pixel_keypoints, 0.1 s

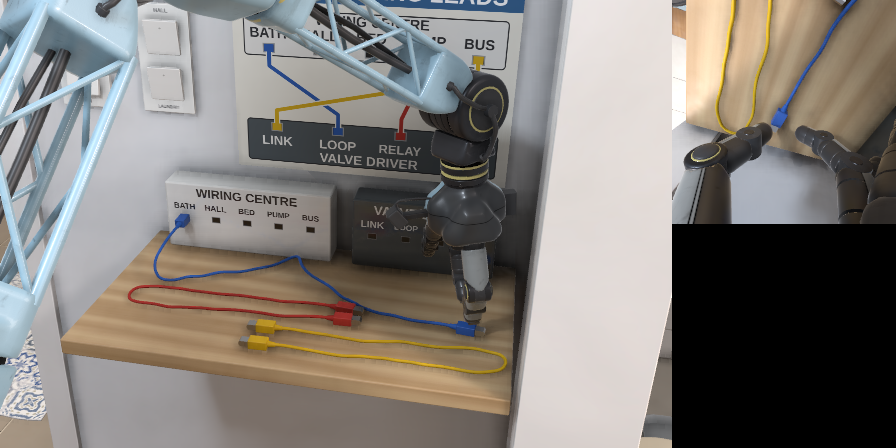R 179 99 1100, 10 89 45, -8 -44 89, 27, tips 0 -26 176, 30 125 157, 0 24 178, -30 119 162. Camera 626, 1 -90 -44

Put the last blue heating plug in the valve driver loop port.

R627495502632628499626597503t500500501i500500500m500500500r500506494
